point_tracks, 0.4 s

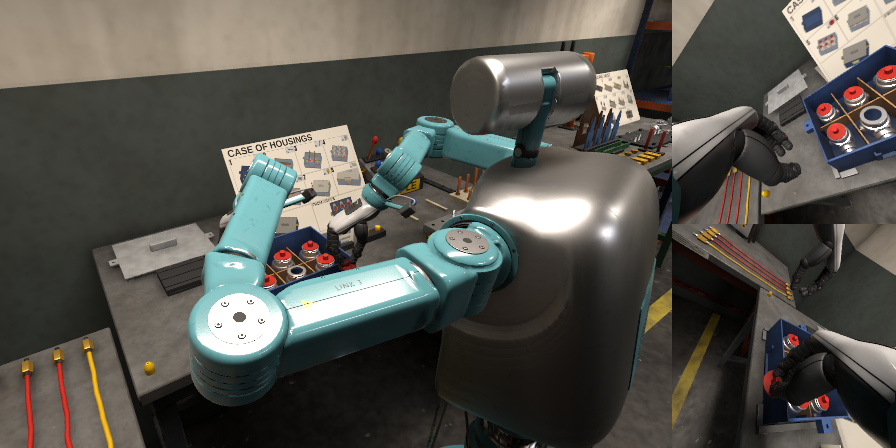R 24 76 894, 0 89 46, -100 5 -8, 5, tips 15 35 124, 22 56 126, 5 54 126. L -172 72 787, 0 89 47, 77 30 -57, 22, tips 15 -28 124, 21 -65 126, 4 -66 126. Base. Camera 1463, 0 -88 -47
0: (346.6, 207.7, 0.839)
1: (351.8, 257.8, 0.895)
2: (340.4, 258.4, 0.893)
3: (0.015, 0.035, 0.124)
4: (0.022, 0.056, 0.126)
5: (0.005, 0.054, 0.126)
10: (237.2, 203.6, 0.731)
11: (251.5, 265.0, 0.775)
12: (237.1, 257.3, 0.799)
13: (0.015, -0.028, 0.124)
14: (0.021, -0.065, 0.126)
15: (0.004, -0.066, 0.126)
base: (0.000, 0.000, 0.000)

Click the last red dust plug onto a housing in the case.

0: (346.3, 208.0, 0.838)
1: (350.6, 257.9, 0.895)
2: (341.4, 258.4, 0.893)
3: (0.017, 0.050, 0.119)
4: (0.020, 0.045, 0.121)
5: (0.005, 0.050, 0.123)
10: (237.1, 203.7, 0.730)
11: (251.4, 265.1, 0.774)
12: (237.1, 257.3, 0.798)
14: (0.021, -0.066, 0.126)
base: (0.029, 0.116, -0.220)
